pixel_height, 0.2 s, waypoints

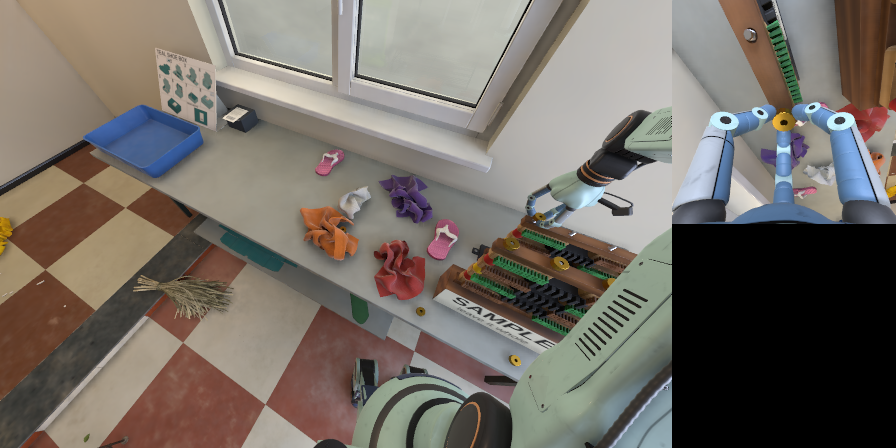R 554 516 360, 1 100 1, -98 1 -19, 23, tips 0 -19 146, 17 10 146, -17 9 146. Base. Camera 774, 0 84 55, 100 0 0

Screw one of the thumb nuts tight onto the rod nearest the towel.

R539216255500500500485t500505498i494496497m507496497 B500500500
